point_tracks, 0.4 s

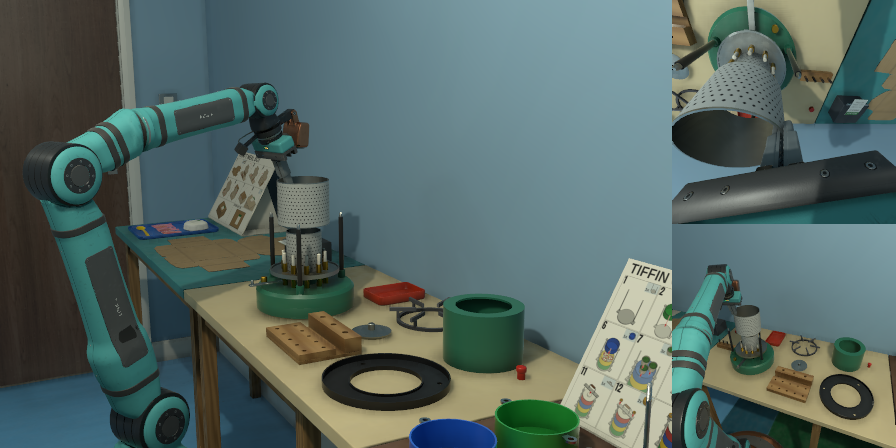R -126 -111 2044, 29 84 45, -70 -13 70, 2. Camera 614, -2 -98 -20
0: (270.0, 137.6, 1.990)
1: (288.5, 180.0, 2.037)
2: (282.7, 179.1, 2.052)

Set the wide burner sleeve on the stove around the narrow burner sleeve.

0: (269.8, 140.9, 1.992)
1: (288.0, 183.1, 2.038)
2: (282.9, 182.4, 2.053)
